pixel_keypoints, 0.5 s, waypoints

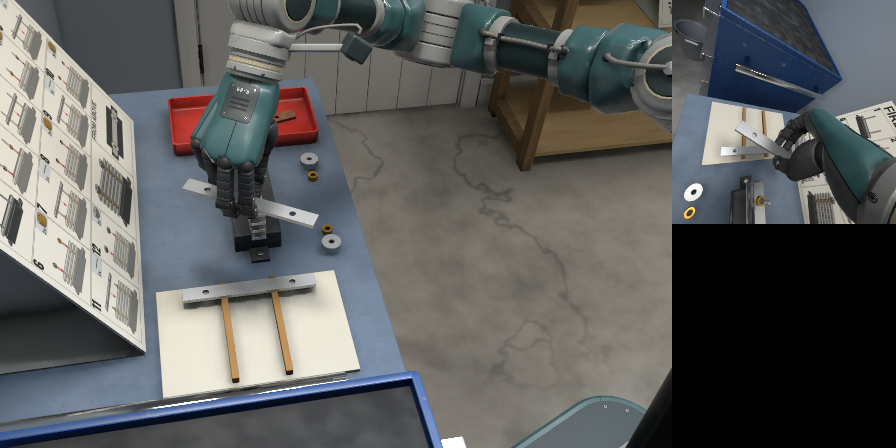R -97 -28 919, -5 70 71, -33 66 -68, 13, tips 15 33 124, 24 61 125, 6 61 125, -10 42 56, -22 42 51. Camera 782, 5 -70 -72

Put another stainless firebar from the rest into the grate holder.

R409275549420398537405407552t502517494i499492497m500491496r500500500l500500500
